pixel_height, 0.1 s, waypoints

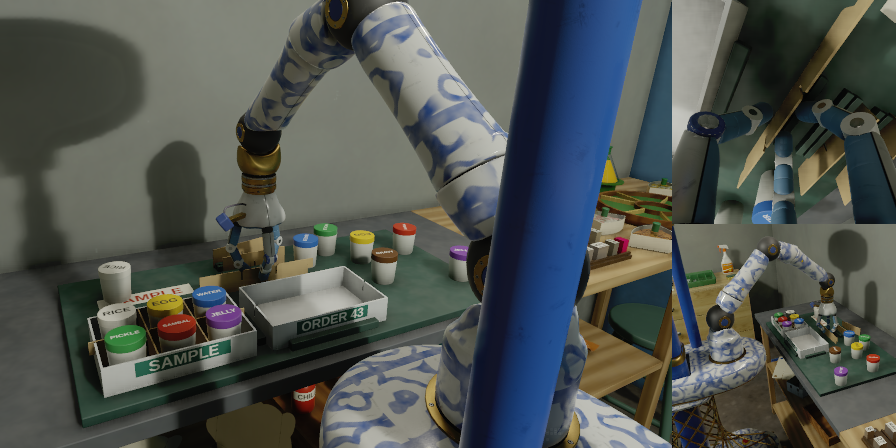R -123 403 866, 0 100 0, -49 0 87, 25, tips 0 -20 146, 18 10 147, -18 10 147. Base. Camera 453, 2 34 94, 100 -4 0

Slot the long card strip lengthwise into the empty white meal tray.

R258267050500501500491t500504500i496497500m505498500 B500500500
